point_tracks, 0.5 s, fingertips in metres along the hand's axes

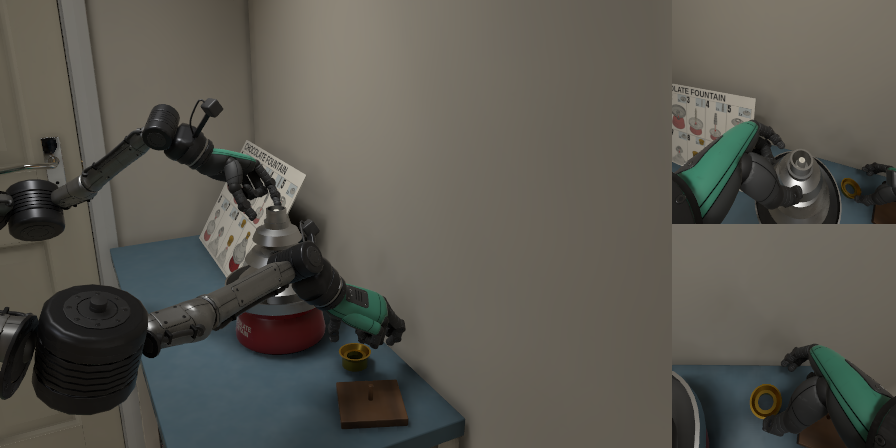R 44 188 966, -1 73 68, 100 -1 2, 78, tips 15 0 125, 24 93 125, 6 93 125, -10 40 66, -21 39 59. L -130 -32 1036, 51 86 1, -49 30 -82, 40, tips 15 -9 124, 15 -85 125, 7 -43 74, -10 -40 65, -22 -40 58. Base. Camera 567, 0 -94 -33
0: (364.3, 287.7, 0.884)
1: (332.4, 334.9, 0.965)
2: (390.4, 333.9, 0.967)
3 thumb: (0.015, 0.000, 0.125)
4 index: (0.024, 0.093, 0.125)
5 middle: (0.006, 0.093, 0.125)
6 ring: (-0.010, 0.040, 0.066)
7 little: (-0.021, 0.039, 0.059)
10: (228.8, 148.2, 1.034)
11: (252.7, 210.2, 1.011)
12: (272.4, 201.0, 1.060)
13 thumb: (0.015, -0.009, 0.124)
14 index: (0.015, -0.085, 0.125)
15 middle: (0.007, -0.043, 0.074)
16 ring: (-0.010, -0.040, 0.065)
17 little: (-0.022, -0.040, 0.058)
base: (0.000, 0.000, 0.000)

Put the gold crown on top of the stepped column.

0: (356.3, 285.6, 0.906)
1: (325.8, 331.9, 0.986)
2: (382.6, 330.9, 0.989)
3 thumb: (0.015, 0.000, 0.124)
7 little: (-0.021, 0.039, 0.060)
10: (181.0, 155.1, 1.034)
11: (203.7, 217.4, 1.011)
12: (225.7, 207.9, 1.060)
14 index: (0.015, -0.084, 0.125)
17 little: (-0.022, -0.040, 0.060)
